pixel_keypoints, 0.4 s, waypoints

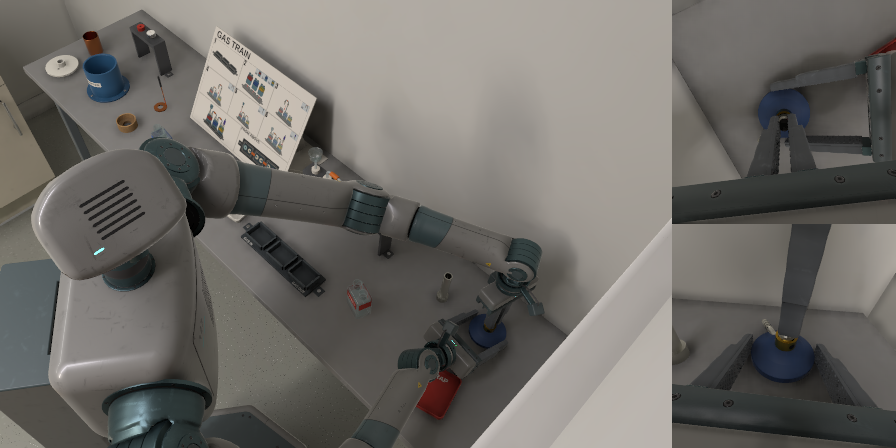R 364 255 1483, 73 -18 66, 59 65 -47, 89. L 369 226 1446, -1 59 80, -85 41 -32, 12. Base. Camera 2207, 1 -59 -81

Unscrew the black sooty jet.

R619679500634635499663679502 L667604500648648499663634502 B500500500
